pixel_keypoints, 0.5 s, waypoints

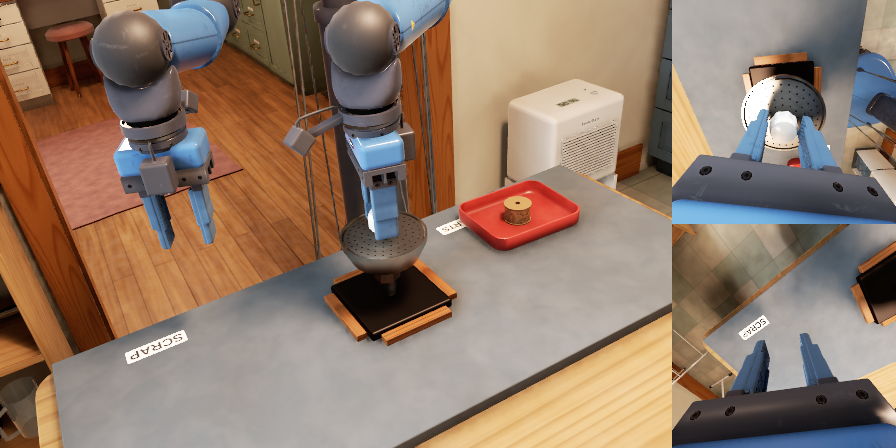R -179 10 752, 12 84 53, 99 -12 -4, 40. L 56 -7 773, 13 84 53, -19 -51 84, 40. Base. Camera 561, -13 -84 -53

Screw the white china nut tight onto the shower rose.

R324376500327515500376506500 L535357499529483483559495517 B500500500
